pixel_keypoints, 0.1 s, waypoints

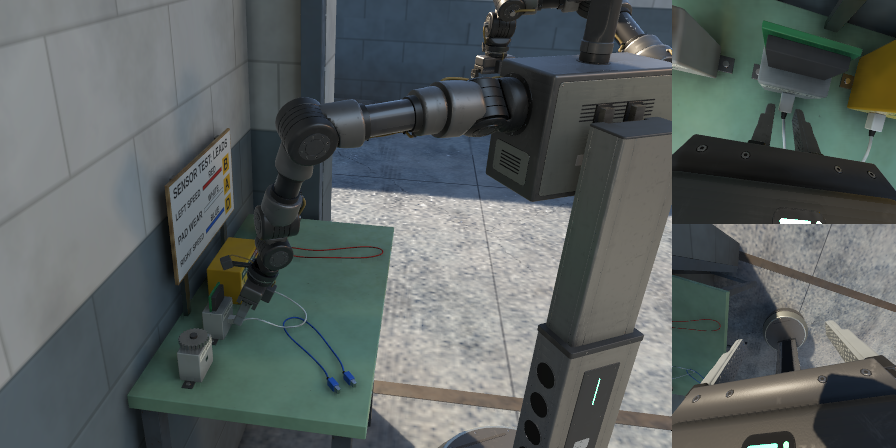R 471 -391 1803, -3 90 44, 93 -14 33, 110. L -226 218 1400, -42 79 45, 15 -43 89, 26. Camera 869, 3 -90 -44

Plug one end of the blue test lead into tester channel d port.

R658248500634310500670306500 L427574496411622496406638496
